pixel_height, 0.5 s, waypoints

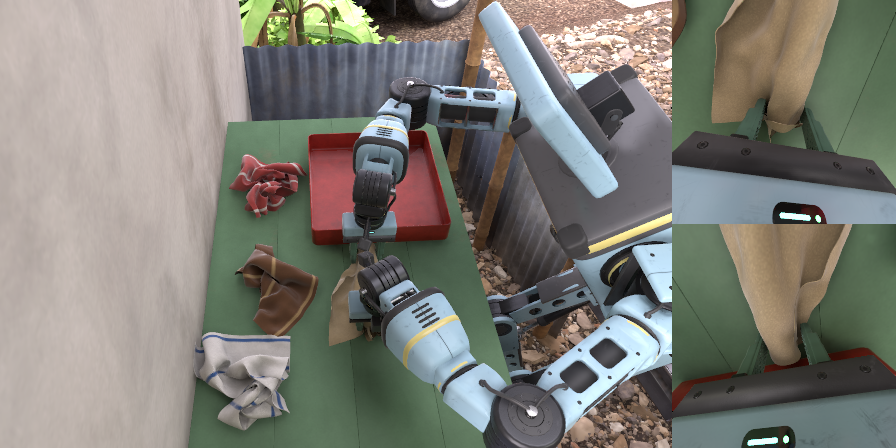R 68 961 790, -2 100 -1, -100 -2 -6, 45. L 78 959 613, -2 98 22, 100 1 5, 50. Base. Camera 974, 0 73 68, 100 0 0

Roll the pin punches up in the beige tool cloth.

R365256010500500498493 L373323014500500499493 B500500500
